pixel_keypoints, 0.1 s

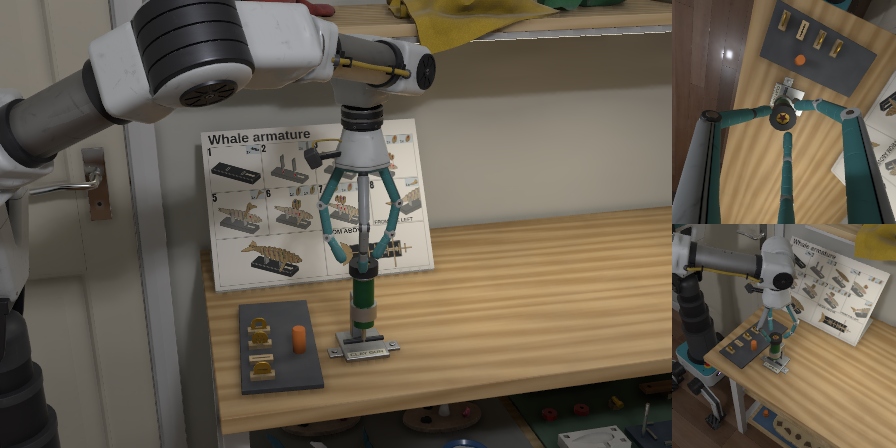R 39 50 1168, 1 93 38, -2 -38 93, 46, tips 0 -28 199, 29 8 199, -23 21 200. Camera 639, -1 -93 -37

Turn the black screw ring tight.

R513412485523545477514508498t500482500i510513500m485503499
